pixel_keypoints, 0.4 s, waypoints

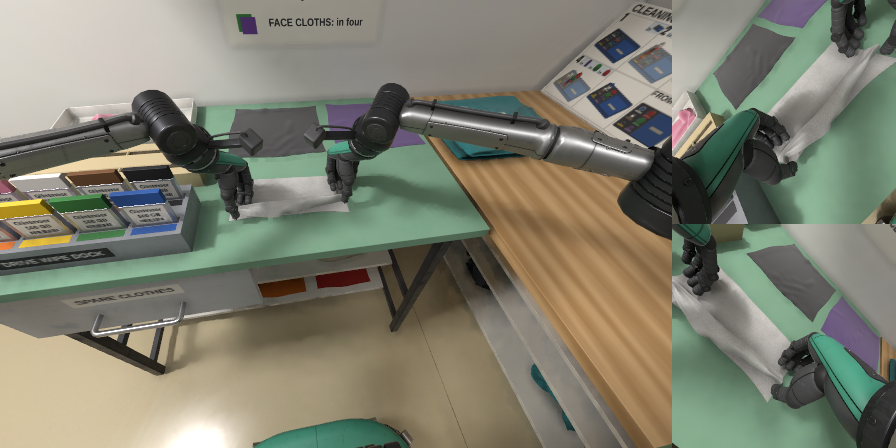R 9 -71 573, -4 75 66, -39 -62 68, 31, tips 15 24 125, 21 70 125, 4 70 125, -13 70 121, -28 72 109. L -193 -38 540, -2 79 62, -11 61 -78, 34, tips 15 -22 125, 21 -72 125, 4 -71 126, -13 -72 122, -27 -74 109. Base. Head -10 38. Camera 1218, 4 -64 -76

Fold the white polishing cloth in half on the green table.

R505361520505447532497430519t500500499i500499500m500499500r500499500l500499500 L388389487396488479409460499t500509500i500491500m500492500r500492500l500492500 B500500500 E499500
